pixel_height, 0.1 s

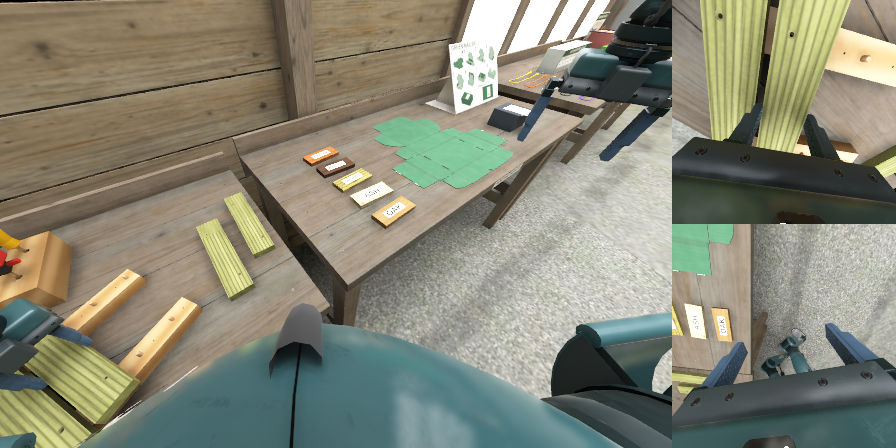R 392 187 364, -1 100 1, 84 1 -54, 110. L -470 437 88, 1 100 1, 40 -1 92, 58. Base. Camera 503, 0 73 68, 100 0 0

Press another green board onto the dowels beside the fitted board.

R564141317 L061360062500500500485 B500500500
